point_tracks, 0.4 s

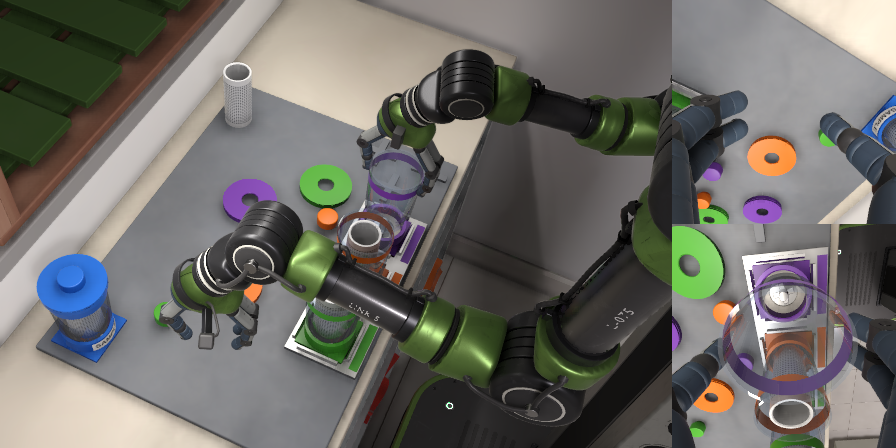R 96 -84 1235, -9 60 80, 91 38 -18, 80, tips 0 -47 145, 12 51 147, -12 51 147. L -170 149 1045, -8 59 80, -100 -6 -6, 54, tips 0 36 145, 12 -35 147, -12 -35 147. Base. Camera 1918, 9 -59 -80
0: (406.2, 119.3, 1.140)
1: (365.9, 160.4, 1.244)
2: (422.8, 182.8, 1.226)
3: (0.000, -0.047, 0.145)
4: (0.012, 0.051, 0.147)
5: (-0.012, 0.051, 0.147)
10: (206.5, 285.5, 0.949)
11: (184.2, 330.3, 1.043)
12: (238.1, 333.1, 1.047)
13: (0.000, 0.036, 0.145)
14: (0.012, -0.035, 0.147)
15: (-0.012, -0.035, 0.147)
base: (0.000, 0.000, 0.000)

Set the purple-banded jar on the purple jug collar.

0: (402.6, 126.1, 1.153)
1: (367.0, 167.3, 1.257)
2: (414.9, 186.4, 1.242)
3: (0.000, -0.023, 0.142)
4: (0.012, 0.029, 0.146)
5: (-0.012, 0.030, 0.146)
10: (206.4, 285.3, 0.949)
11: (184.0, 330.0, 1.043)
12: (238.0, 332.8, 1.047)
15: (-0.012, -0.035, 0.146)
